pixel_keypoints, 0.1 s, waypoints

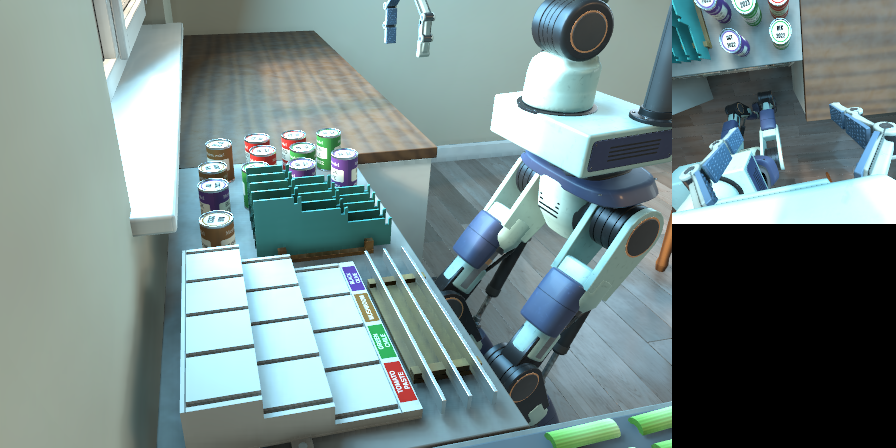R 149 -373 1217, 0 88 48, -36 -45 82, 138. Base. Camera 1299, 0 -88 -48

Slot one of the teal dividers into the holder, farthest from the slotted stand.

R572151499586250499552229499 B506513493
